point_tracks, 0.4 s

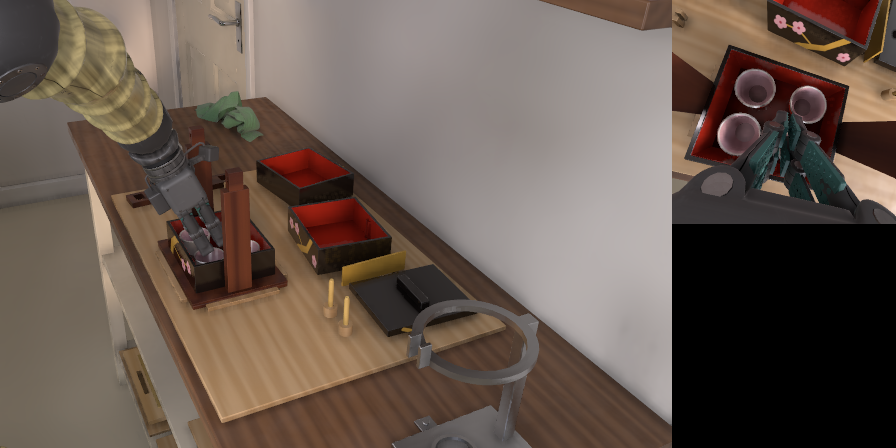R -206 24 1132, 32 73 61, 47 43 -77, 4. Base. Camera 1517, 4 -87 -49
0: (175.7, 181.6, 1.059)
1: (207.0, 234.3, 1.141)
2: (211.8, 240.8, 1.123)
base: (0.000, 0.000, 0.000)

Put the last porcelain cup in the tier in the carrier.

0: (175.7, 181.5, 1.060)
1: (205.9, 232.9, 1.145)
2: (212.7, 242.2, 1.119)
